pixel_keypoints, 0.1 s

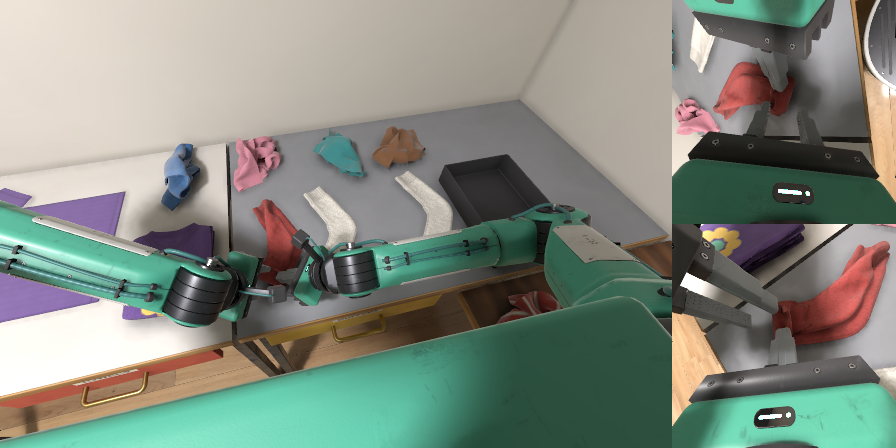R -116 118 638, -72 17 67, 32 -77 55, 0. L -158 118 606, 15 11 98, -27 96 -7, 41. Base. Head -12 54. Camera 1412, 0 -59 -81

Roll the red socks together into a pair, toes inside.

R484573500444586497450570503 L394607509422606514428565501 B500500500
